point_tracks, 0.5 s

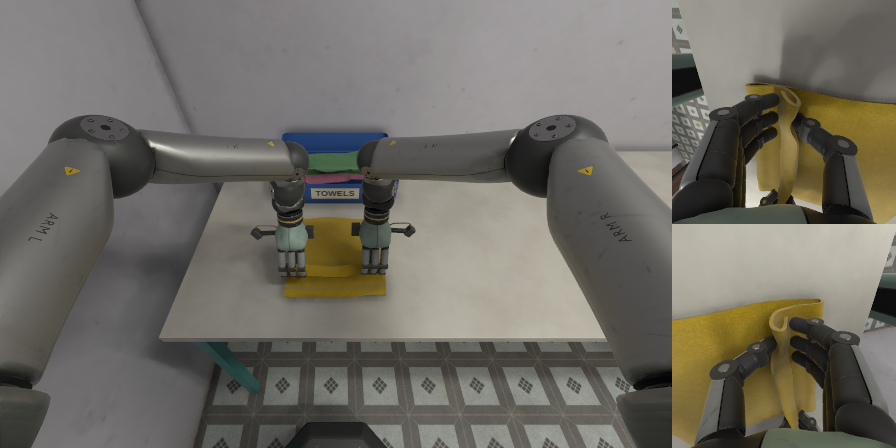R 95 111 732, -1 84 54, 0 54 -84, 15, tips 0 -18 145, 23 15 146, 0 15 146, -23 15 147. L -107 117 726, 0 85 53, 0 -53 85, 13, tips 0 17 145, 23 -14 146, 0 -14 146, -23 -14 147. Base. Head 0 48. Camera 666, 0 -67 -75
0: (374.2, 226.9, 0.668)
1: (369.7, 260.2, 0.747)
2: (371.2, 268.9, 0.718)
3: (0.000, -0.018, 0.145)
4: (0.023, 0.015, 0.146)
5: (0.000, 0.015, 0.146)
6: (-0.023, 0.015, 0.147)
10: (290.7, 229.5, 0.662)
11: (295.4, 263.1, 0.740)
12: (293.7, 271.5, 0.712)
13: (0.000, 0.017, 0.145)
14: (0.023, -0.014, 0.146)
15: (0.000, -0.014, 0.146)
16: (-0.023, -0.014, 0.147)
base: (0.000, 0.000, 0.000)
head: (-0.002, 0.837)

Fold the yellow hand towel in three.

0: (374.3, 225.1, 0.666)
1: (369.5, 255.6, 0.754)
2: (371.3, 267.1, 0.718)
3: (0.000, -0.020, 0.145)
4: (0.023, 0.018, 0.146)
5: (0.000, 0.019, 0.147)
6: (-0.023, 0.019, 0.147)
10: (290.6, 227.7, 0.661)
11: (295.8, 258.3, 0.748)
12: (293.8, 269.8, 0.713)
13: (0.000, 0.021, 0.145)
14: (0.023, -0.018, 0.146)
15: (0.000, -0.018, 0.146)
16: (-0.023, -0.019, 0.147)
